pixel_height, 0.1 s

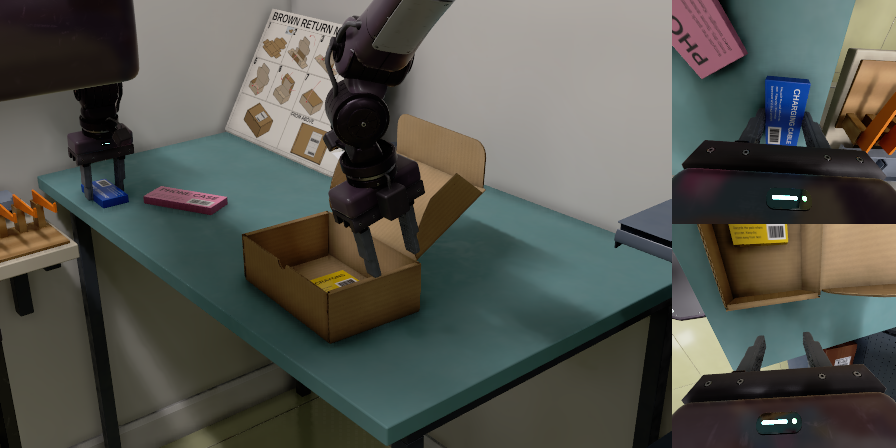R 63 504 1051, 21 97 14, 81 -25 53, 54. L -456 619 1603, -8 99 11, -81 0 -58, 51. Base. Camera 635, -1 40 92, 100 2 0

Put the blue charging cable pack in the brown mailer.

R391254132 L101172050500500500497 B500500500
